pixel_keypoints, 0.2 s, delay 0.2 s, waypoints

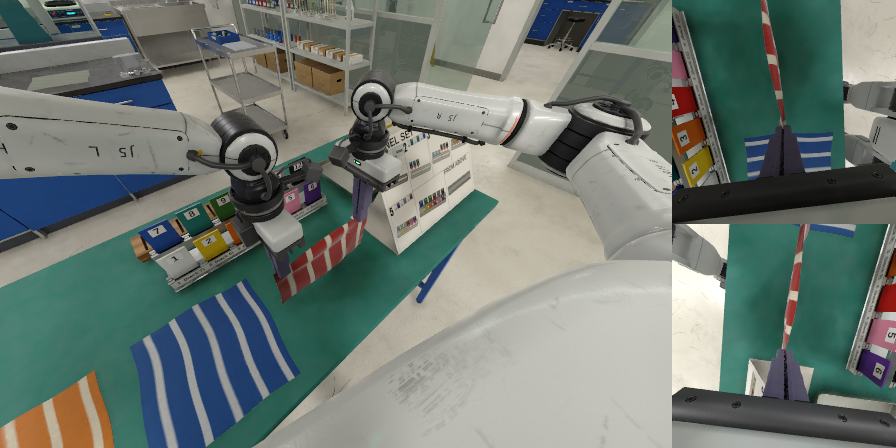R 56 -23 555, 0 67 74, -67 -55 49, 2. L -105 87 458, 0 67 74, 67 55 -50, 2. Base. Head -27 48. Camera 543, 0 -67 -74

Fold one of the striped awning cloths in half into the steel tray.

R528396427525470442520464437 L425480407442555429437547423 B500500500 E498500
